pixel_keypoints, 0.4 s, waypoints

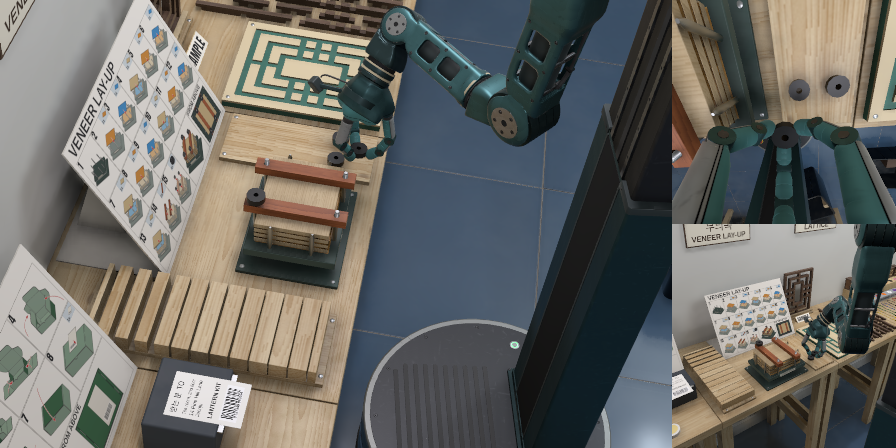R 41 -134 1989, -10 68 72, 71 -46 53, 25, tips 0 -20 152, 19 11 152, -18 10 152. Base. Camera 1487, 7 -66 -75

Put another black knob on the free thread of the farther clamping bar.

R521313443506405443515392441t500511495i485491492m515491492 B500500500
